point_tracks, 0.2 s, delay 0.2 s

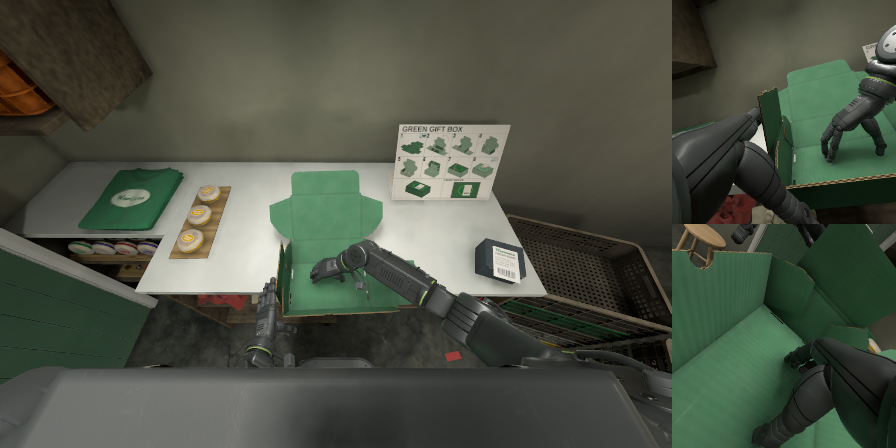R -26 191 758, -2 56 82, -100 -1 -2, 81, tips 13 -7 103, 18 89 104, 3 90 105, -11 90 102, -24 88 86. L -135 237 629, 38 3 93, 36 92 -18, 81, tips 13 21 99, 21 -128 70, 3 -129 86, -15 -122 82, -34 -103 72. Base. Head 0 55. Camera 1563, 0 -57 -82
0: (327.2, 264.8, 0.659)
1: (342.3, 279.4, 0.759)
2: (312.5, 279.3, 0.757)
3: (0.013, -0.007, 0.103)
4: (0.018, 0.089, 0.104)
5: (0.003, 0.090, 0.105)
6: (-0.011, 0.090, 0.102)
7: (-0.024, 0.088, 0.086)
10: (256.9, 323.8, 0.518)
11: (292.6, 325.3, 0.620)
12: (281.2, 290.1, 0.638)
13: (0.013, 0.021, 0.099)
14: (0.021, -0.128, 0.070)
15: (0.003, -0.129, 0.086)
16: (-0.015, -0.122, 0.082)
17: (-0.034, -0.103, 0.072)
base: (0.000, 0.000, 0.000)
head: (0.000, 0.960)

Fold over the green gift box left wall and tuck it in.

0: (326.7, 266.3, 0.667)
1: (342.9, 280.7, 0.765)
2: (313.5, 281.0, 0.765)
3: (0.014, -0.007, 0.103)
4: (0.017, 0.089, 0.105)
5: (0.003, 0.087, 0.107)
10: (252.5, 323.9, 0.521)
11: (288.8, 325.4, 0.623)
12: (277.6, 290.3, 0.641)
13: (0.013, 0.020, 0.099)
14: (0.026, -0.114, 0.087)
15: (0.003, -0.130, 0.084)
